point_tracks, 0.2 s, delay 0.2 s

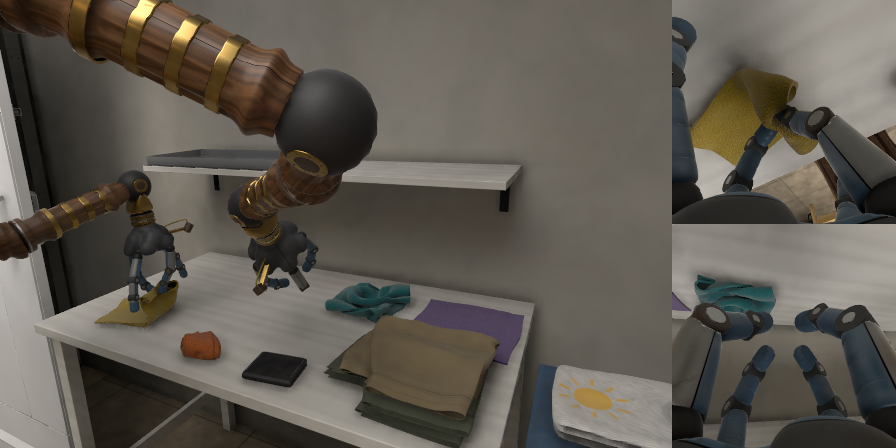R -98 120 1079, 23 55 80, -53 -62 58, 40, tips 0 -30 179, 30 0 179, 0 30 179, -30 0 179. L -472 174 1216, 16 96 22, 97 -11 -23, 5, tips 0 1 177, 116 0 177, 0 -23 176, -115 0 177. Base. Camera 545, -3 -97 -25
0: (277.3, 247.8, 0.983)
1: (300.1, 281.8, 1.062)
2: (288.1, 264.5, 1.097)
3: (0.000, -0.030, 0.179)
4: (0.030, 0.000, 0.179)
5: (0.000, 0.030, 0.179)
6: (-0.030, 0.000, 0.179)
10: (149.0, 245.3, 1.190)
11: (164.2, 287.2, 1.213)
12: (156.2, 287.9, 1.219)
13: (0.000, 0.001, 0.177)
14: (0.116, 0.000, 0.177)
15: (0.000, -0.023, 0.176)
16: (-0.115, 0.000, 0.177)
base: (0.000, 0.000, 0.000)

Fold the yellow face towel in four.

0: (277.3, 247.8, 0.983)
1: (300.2, 281.8, 1.062)
2: (288.1, 264.5, 1.097)
10: (135.8, 243.4, 1.197)
11: (155.2, 284.0, 1.217)
12: (148.9, 285.4, 1.222)
13: (0.000, -0.010, 0.170)
15: (0.000, -0.008, 0.169)
